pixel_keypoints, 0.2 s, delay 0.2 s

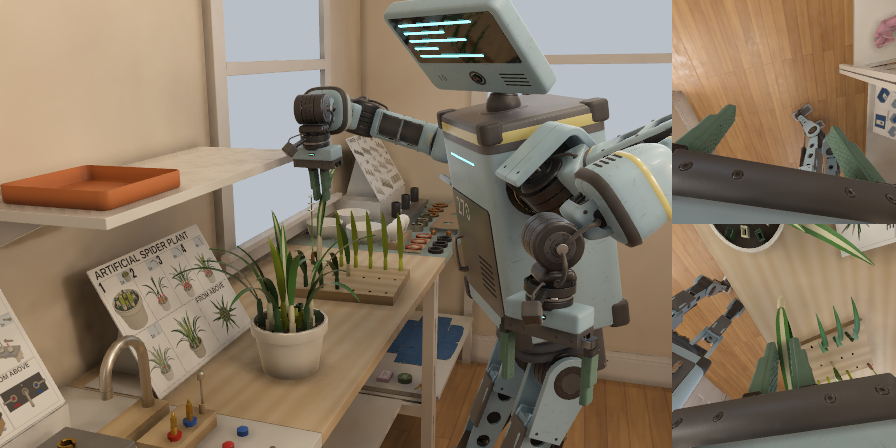R -34 -69 1627, 10 94 33, -85 -9 51, 15. L 299 226 969, 3 97 22, -70 -14 70, 110. Base. Camera 686, -2 -97 -24

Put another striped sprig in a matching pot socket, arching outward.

R467404439474480450462481436 L710615500667714500750755500 B500500500
